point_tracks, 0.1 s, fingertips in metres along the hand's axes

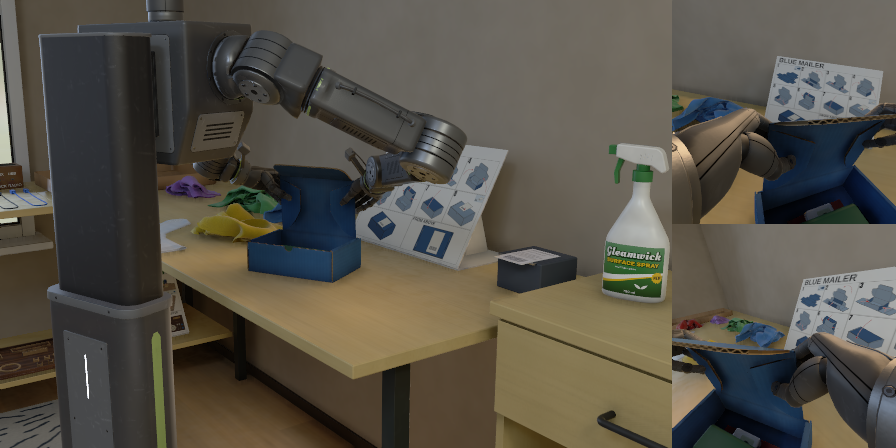R 22 -54 1757, -66 54 53, 43 -31 85, 3, tips 13 29 103, 18 44 105, 3 45 104, -11 54 101, -23 44 92. L -110 -65 1818, 72 68 -13, -43 30 -85, 5, tips 13 -32 103, 17 -50 105, 3 -50 104, -10 -53 102, -23 -49 92. Base. Camera 478, 0 -98 -21
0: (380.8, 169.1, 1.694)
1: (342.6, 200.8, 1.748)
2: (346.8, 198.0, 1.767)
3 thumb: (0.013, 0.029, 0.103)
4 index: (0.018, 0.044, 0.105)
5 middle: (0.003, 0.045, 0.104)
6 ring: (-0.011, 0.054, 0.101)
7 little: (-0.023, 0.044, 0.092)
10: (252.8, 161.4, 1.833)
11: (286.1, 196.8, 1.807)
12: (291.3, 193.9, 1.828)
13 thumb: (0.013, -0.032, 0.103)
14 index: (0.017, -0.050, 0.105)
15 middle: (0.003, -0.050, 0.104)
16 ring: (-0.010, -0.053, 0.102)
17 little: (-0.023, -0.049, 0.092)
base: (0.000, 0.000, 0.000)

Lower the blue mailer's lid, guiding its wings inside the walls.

0: (378.4, 171.3, 1.685)
1: (341.4, 202.7, 1.743)
2: (345.0, 199.7, 1.760)
3 thumb: (0.013, 0.038, 0.100)
4 index: (0.017, 0.038, 0.102)
5 middle: (0.003, 0.043, 0.103)
6 ring: (-0.011, 0.053, 0.102)
7 little: (-0.023, 0.043, 0.092)
10: (250.1, 163.2, 1.823)
11: (285.2, 198.1, 1.804)
12: (289.3, 195.3, 1.821)
13 thumb: (0.013, -0.038, 0.101)
14 index: (0.017, -0.045, 0.103)
15 middle: (0.003, -0.048, 0.104)
